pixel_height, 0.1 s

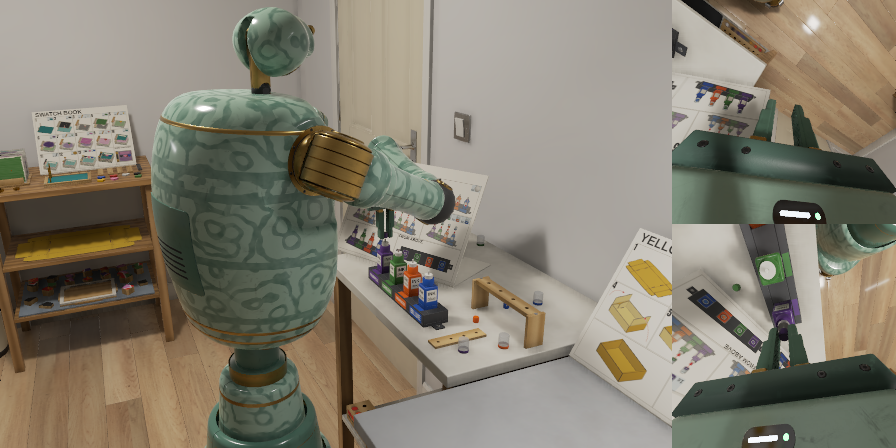R 111 555 1501, 0 100 1, -94 0 -35, 13. L -75 514 1732, 1 100 -1, -70 1 72, 24. Base. Camera 691, -1 33 94, 100 3 0

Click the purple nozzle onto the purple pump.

R384233133500500500487 L314193177 B500500500
